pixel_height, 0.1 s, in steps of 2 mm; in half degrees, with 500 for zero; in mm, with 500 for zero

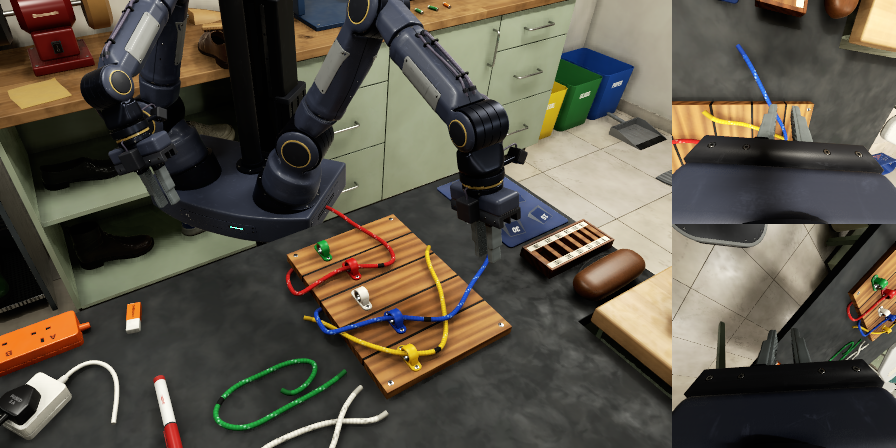R -333 587 793, 33 91 -25, 91 -38 -17, 20. L 251 598 648, 18 96 -21, 49 -28 -83, 20. Camera 1558, -1 64 77, 100 1 0

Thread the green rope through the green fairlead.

R166198485 L465263480499499508500
